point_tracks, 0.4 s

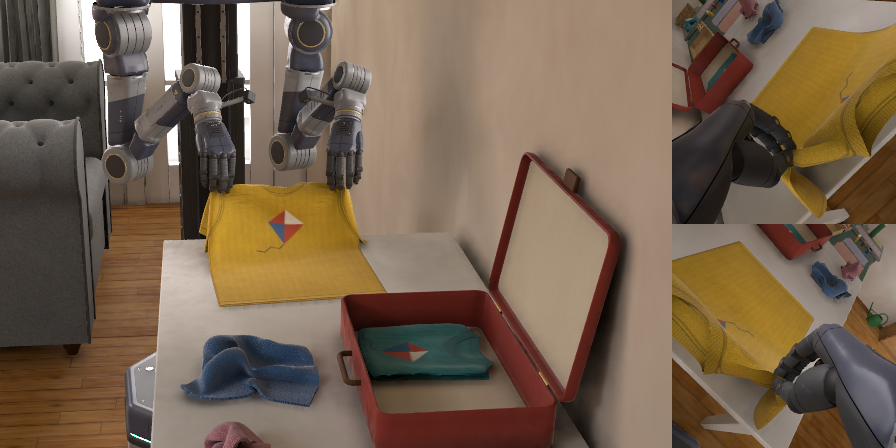R -241 -83 2275, -2 94 35, 38 33 -86, 0, tips 16 43 123, 19 57 126, 5 55 125, -12 50 122, -27 52 109. L 2 -89 2306, -2 94 35, 13 -35 93, 0, tips 16 -49 120, 23 -58 125, 5 -56 124, -12 -53 122, -28 -54 109. Base. Camera 858, 2 -94 -35
0: (221.8, 130.6, 2.233)
1: (221.5, 183.2, 2.283)
2: (224.2, 186.0, 2.266)
3: (0.016, 0.043, 0.123)
4: (0.019, 0.057, 0.126)
5: (0.005, 0.055, 0.125)
6: (-0.012, 0.050, 0.122)
7: (-0.027, 0.052, 0.109)
10: (336.9, 128.8, 2.264)
11: (336.3, 180.7, 2.316)
12: (335.1, 183.5, 2.297)
13: (0.016, -0.049, 0.120)
14: (0.023, -0.058, 0.125)
15: (0.005, -0.056, 0.124)
16: (-0.012, -0.053, 0.122)
17: (-0.028, -0.054, 0.109)
base: (0.000, 0.000, 0.000)

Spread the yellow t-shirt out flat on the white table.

0: (221.9, 121.9, 2.226)
1: (221.5, 174.8, 2.277)
2: (224.3, 177.5, 2.259)
3: (0.020, 0.074, 0.105)
4: (0.020, 0.034, 0.116)
5: (0.005, 0.046, 0.120)
10: (336.8, 120.0, 2.257)
11: (336.3, 172.2, 2.309)
12: (335.1, 175.0, 2.290)
13: (0.020, -0.072, 0.106)
14: (0.020, -0.039, 0.117)
15: (0.004, -0.049, 0.121)
16: (-0.012, -0.054, 0.122)
